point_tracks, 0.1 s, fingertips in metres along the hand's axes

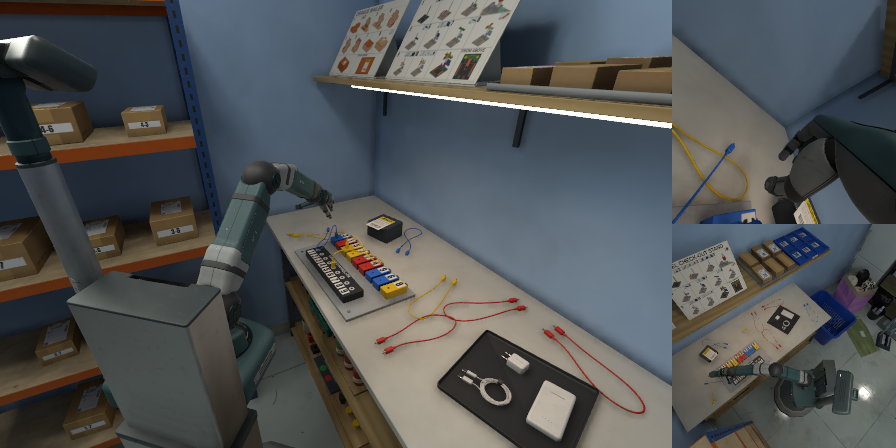R -25 -51 1431, 29 69 66, 11 -71 69, 16, tips 15 25 124, 15 68 125, 6 44 74. Base. Camera 742, -3 -89 -45
0: (320.4, 190.3, 1.352)
1: (328.8, 214.2, 1.419)
2: (329.8, 208.4, 1.444)
3 thumb: (0.015, 0.025, 0.124)
4 index: (0.015, 0.068, 0.125)
5 middle: (0.006, 0.044, 0.074)
base: (0.000, 0.000, 0.000)

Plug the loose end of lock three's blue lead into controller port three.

0: (323.5, 189.4, 1.357)
1: (328.9, 213.2, 1.429)
2: (330.9, 207.4, 1.453)
3 thumb: (0.015, 0.024, 0.124)
4 index: (0.015, 0.069, 0.125)
5 middle: (0.006, 0.044, 0.073)
